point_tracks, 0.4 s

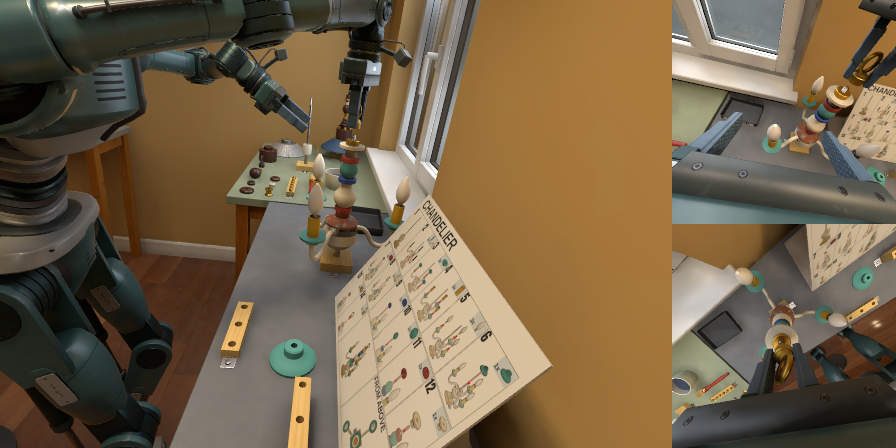R 41 -220 770, -13 90 41, -37 34 -86, 25. L -79 -248 876, 76 59 29, 1 43 -90, 110. Base. Camera 483, 12 -90 -42
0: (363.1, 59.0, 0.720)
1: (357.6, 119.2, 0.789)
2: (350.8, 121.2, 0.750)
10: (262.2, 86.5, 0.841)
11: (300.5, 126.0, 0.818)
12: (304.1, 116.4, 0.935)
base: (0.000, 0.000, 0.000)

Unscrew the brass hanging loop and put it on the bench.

0: (355.5, 50.8, 0.652)
1: (348.6, 118.2, 0.710)
2: (343.4, 118.8, 0.694)
10: (262.2, 86.6, 0.841)
11: (300.5, 126.1, 0.817)
12: (304.1, 116.5, 0.935)
